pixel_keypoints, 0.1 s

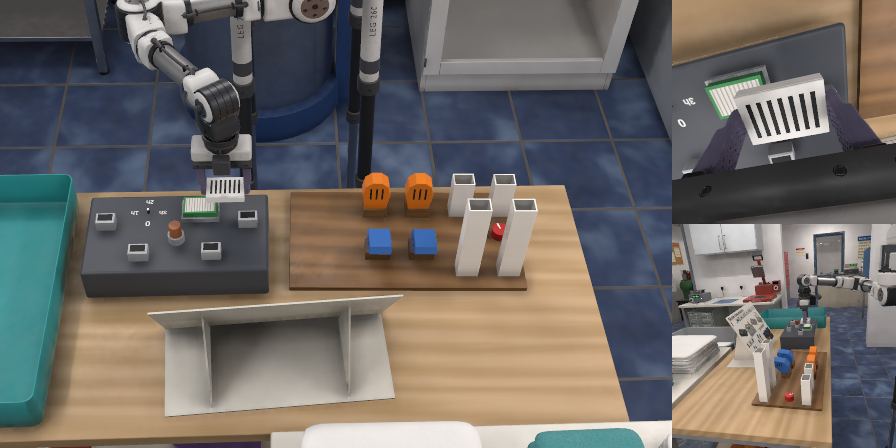R -217 -73 1870, -2 65 76, 100 -2 5, 73. Base. Camera 1541, 3 -65 -76

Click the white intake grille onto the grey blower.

R364379500347444500390442500 B500500500
